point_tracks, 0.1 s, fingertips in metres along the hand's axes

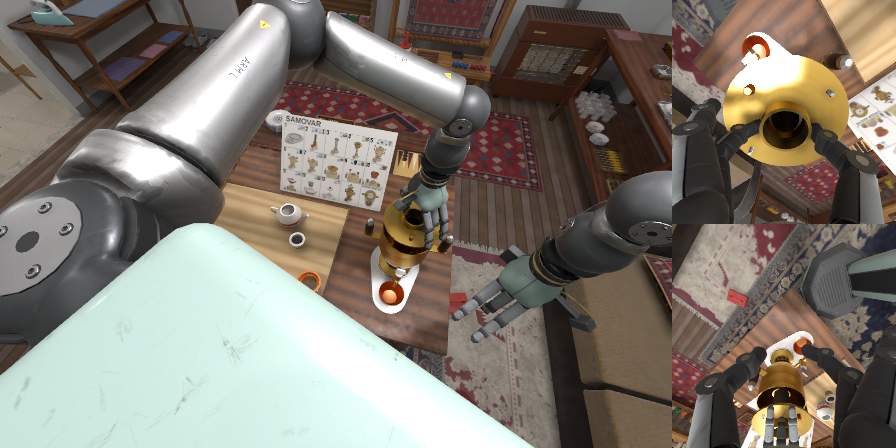R 325 147 534, 0 53 85, -82 48 -30, 40, tips 0 -30 145, 23 103 129, 0 28 147, -23 102 129. L 204 -17 686, 1 53 85, -50 -73 47, 51, tips 0 37 145, 23 -77 145, 0 -32 147, -23 -77 145. Base. Head 35 58. Camera 873, 0 -53 -85
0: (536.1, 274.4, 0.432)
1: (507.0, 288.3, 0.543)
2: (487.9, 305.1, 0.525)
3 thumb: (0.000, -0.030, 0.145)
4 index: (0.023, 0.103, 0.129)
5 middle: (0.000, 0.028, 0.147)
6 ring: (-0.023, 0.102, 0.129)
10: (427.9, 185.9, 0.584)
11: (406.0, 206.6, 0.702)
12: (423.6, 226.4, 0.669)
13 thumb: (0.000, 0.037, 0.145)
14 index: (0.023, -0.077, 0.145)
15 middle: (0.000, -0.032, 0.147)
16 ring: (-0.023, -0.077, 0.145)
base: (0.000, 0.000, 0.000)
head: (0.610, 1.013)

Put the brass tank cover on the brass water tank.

0: (536.1, 274.4, 0.432)
1: (507.2, 288.2, 0.543)
2: (487.7, 305.2, 0.525)
4 index: (0.023, 0.102, 0.129)
5 middle: (0.000, 0.028, 0.146)
10: (425.7, 190.2, 0.597)
11: (406.2, 211.8, 0.712)
12: (419.8, 227.3, 0.686)
13 thumb: (0.000, 0.020, 0.141)
14 index: (0.023, -0.077, 0.146)
15 middle: (0.000, -0.004, 0.138)
16 ring: (-0.023, -0.078, 0.145)
